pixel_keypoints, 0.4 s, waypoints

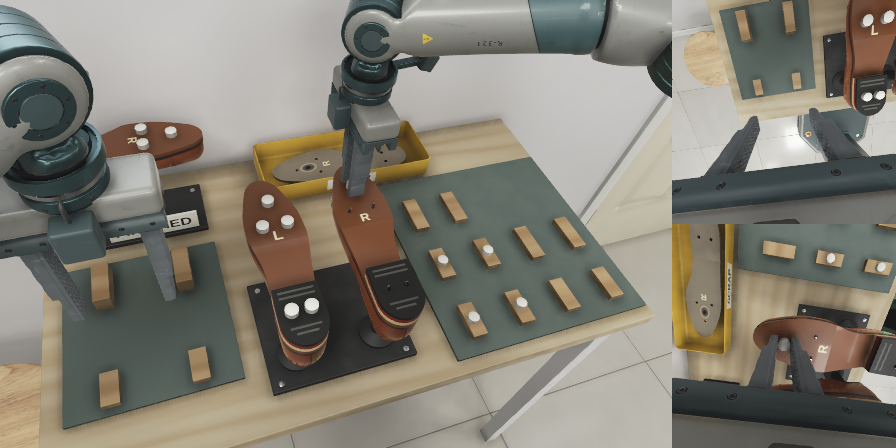R 26 -65 764, -8 62 78, 31 76 -58, 19. L -217 72 511, -7 62 78, 95 -20 24, 77. Base. Camera 736, 7 -62 -78

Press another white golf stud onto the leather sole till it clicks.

R526337492511414497522449489 L251495499336589499237622499 B500500500
